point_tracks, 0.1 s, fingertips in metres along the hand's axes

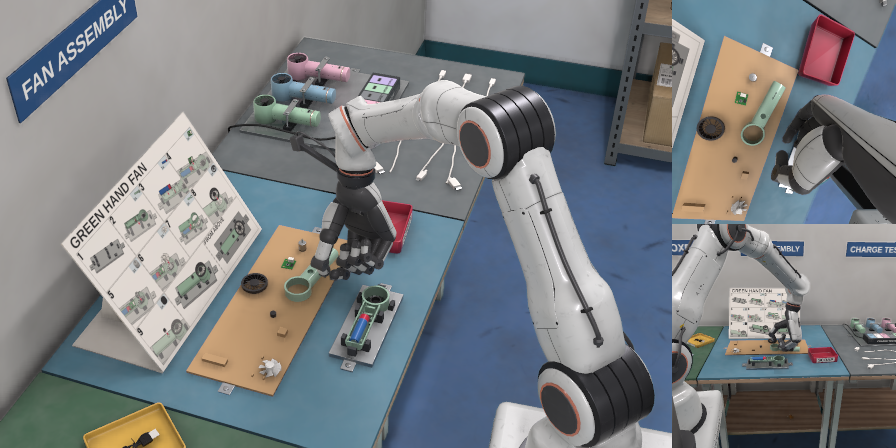R -14 100 1688, -37 93 -3, 48 22 85, 6, tips 25 47 155, 25 87 156, 9 62 105, -14 57 94, -30 56 85. Base. Camera 2018, -2 -77 -64
0: (352.4, 216.7, 1.691)
1: (323.9, 277.8, 1.677)
2: (330.9, 280.3, 1.699)
3 thumb: (0.025, 0.047, 0.155)
4 index: (0.025, 0.087, 0.156)
5 middle: (0.009, 0.062, 0.105)
6 ring: (-0.014, 0.057, 0.094)
7 little: (-0.030, 0.056, 0.085)
base: (0.000, 0.000, 0.000)

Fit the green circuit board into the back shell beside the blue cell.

0: (344.4, 211.2, 1.704)
1: (322.2, 274.1, 1.684)
2: (325.8, 275.3, 1.709)
3 thumb: (0.025, 0.048, 0.155)
7 little: (-0.030, 0.056, 0.084)
